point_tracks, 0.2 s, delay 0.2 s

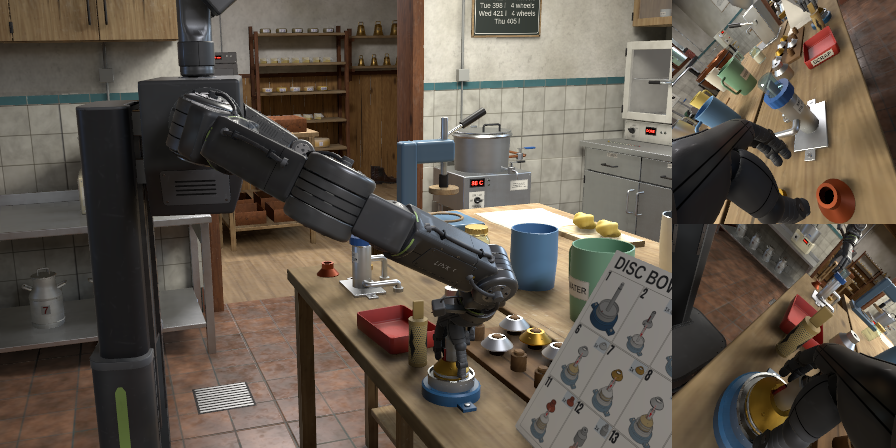R 189 226 1179, 0 98 22, -25 -21 95, 64, tips 12 1 105, 20 78 106, 5 77 105, -9 33 51, -18 34 46. L -22 11 1828, 2 97 23, -78 -12 61, 44, tips 13 -11 105, 20 -68 106, 5 -68 105, -9 -34 56, -18 -33 50. Base. Camera 546, -2 -97 -23
0: (452.8, 291.0, 1.152)
1: (461.2, 371.5, 1.139)
2: (440.6, 351.5, 1.218)
3: (0.012, 0.001, 0.105)
4: (0.020, 0.078, 0.106)
5: (0.005, 0.077, 0.105)
6: (-0.009, 0.033, 0.051)
7: (-0.018, 0.034, 0.046)
10: (324.9, 180.8, 1.801)
11: (316.5, 225.9, 1.848)
12: (336.0, 229.1, 1.808)
13: (0.013, -0.011, 0.105)
14: (0.020, -0.068, 0.106)
15: (0.005, -0.068, 0.105)
16: (-0.009, -0.034, 0.056)
17: (-0.018, -0.033, 0.050)
base: (0.000, 0.000, 0.000)

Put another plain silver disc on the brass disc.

0: (453.5, 259.6, 1.141)
1: (456.2, 340.9, 1.126)
2: (447.4, 321.8, 1.208)
4: (0.020, 0.077, 0.106)
5: (0.005, 0.078, 0.105)
6: (-0.009, 0.034, 0.055)
7: (-0.017, 0.032, 0.048)
10: (325.0, 180.7, 1.801)
11: (316.5, 225.9, 1.848)
12: (336.2, 229.1, 1.808)
17: (-0.018, -0.033, 0.051)
